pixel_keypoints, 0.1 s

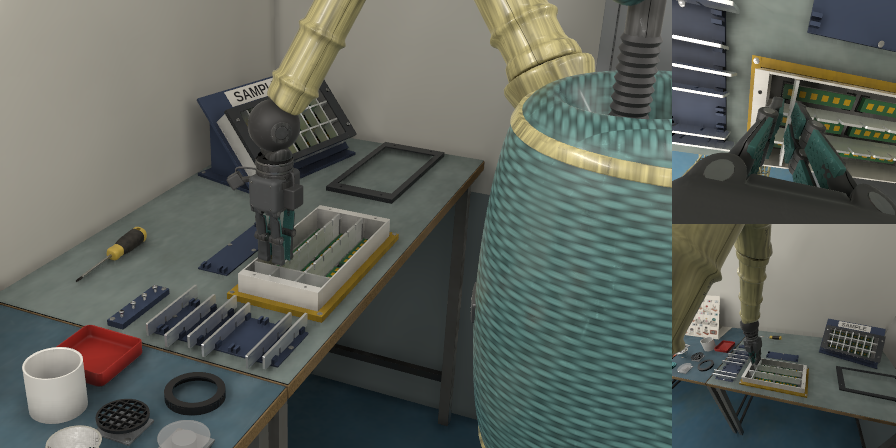R -106 46 1576, -2 91 42, 51 -35 78, 13. Base. Camera 790, 2 -91 -42

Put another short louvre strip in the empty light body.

R427447486421546488435537485 B500500500
